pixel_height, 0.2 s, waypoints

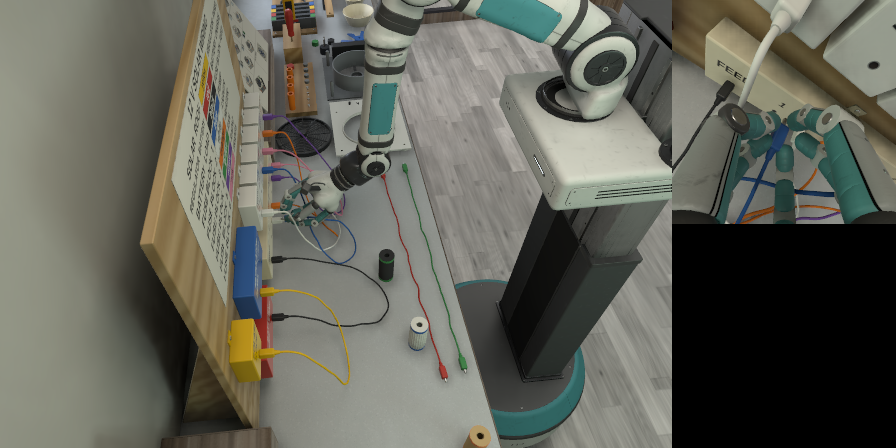R -153 884 793, -79 61 -7, 10 25 96, 22, tips 0 -19 146, 18 -6 147, 11 16 147, -11 16 147, -18 -7 147. Base. Camera 1059, -4 76 65, 100 5 0

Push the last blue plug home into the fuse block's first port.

R289219147500500500497t500500500i501500499m500500500r496480492l509517492 B500500500
